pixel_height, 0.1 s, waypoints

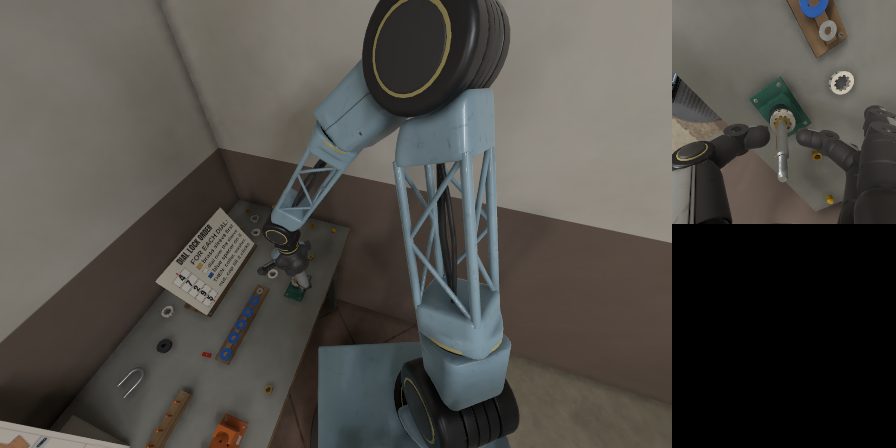R -132 750 405, 0 100 2, -56 -2 83, 30, tips 0 -29 158, 30 107 171, 0 25 160, -30 96 175. Base. Camera 820, 0 76 65, 100 0 0

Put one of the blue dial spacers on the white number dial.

R293267126499499500511t500494500i500513490m500506500r500517490 B500500500
